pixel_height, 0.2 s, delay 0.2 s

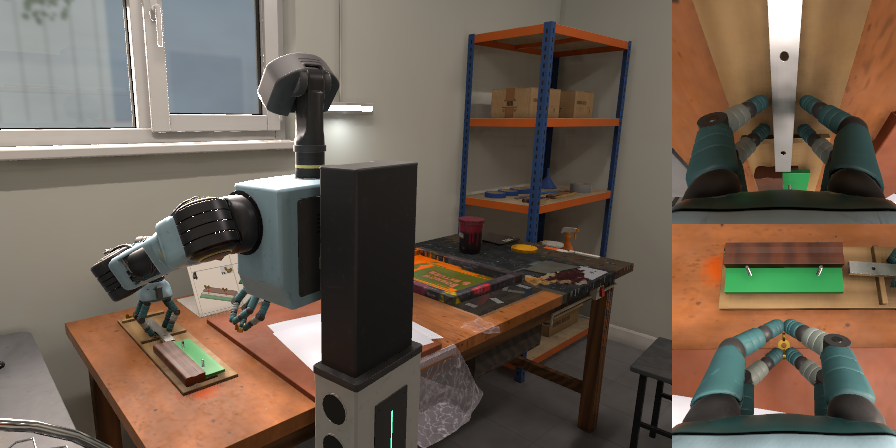R -243 497 1157, -50 77 -40, -63 -1 78, 0, tips 19 -7 130, 19 7 130, -19 8 131, -19 -8 131. L -486 550 1242, 4 100 -5, 80 0 60, 32, tips 19 24 131, 19 -24 131, -19 -24 131, -19 24 131. Base. Camera 574, 0 21 98, 100 0 0

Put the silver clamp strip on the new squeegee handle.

R239320077t500502499i500498499m500495498r500504498 L157327021500500500481t500495500i500505500m500506500r500495500 B500500500
